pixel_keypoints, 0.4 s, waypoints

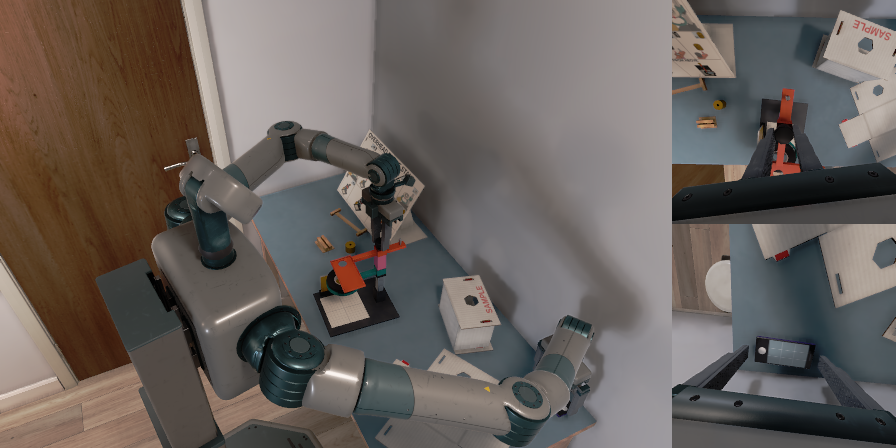R 586 441 1411, 11 72 69, -37 -61 70, 128. L 130 52 1535, 3 74 67, 56 54 -63, 32. Base. Camera 1317, -2 -75 -66

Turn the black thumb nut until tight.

R724708500 L544480500542533501545518499 B500500500
